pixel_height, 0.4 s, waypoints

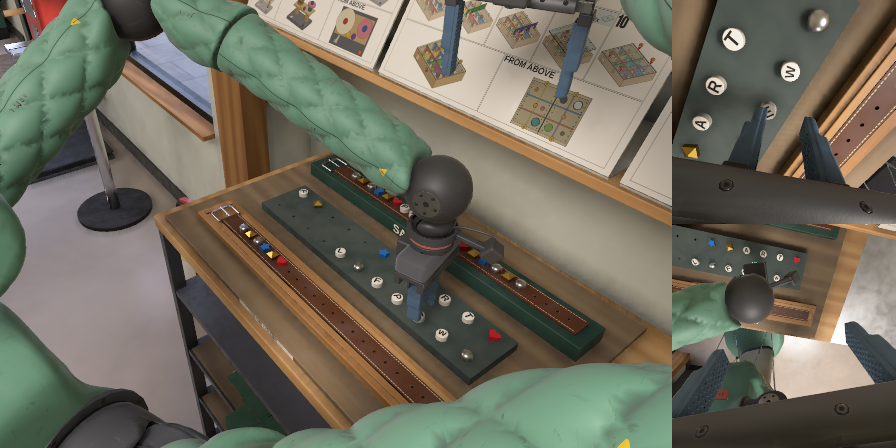R 180 223 571, 0 100 0, 88 0 -47, 110. L 136 605 615, 0 100 0, -59 0 -81, 33. Camera 683, 1 59 80, 100 -1 0

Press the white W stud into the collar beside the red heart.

R503072460500500500500 L443321062499492499500
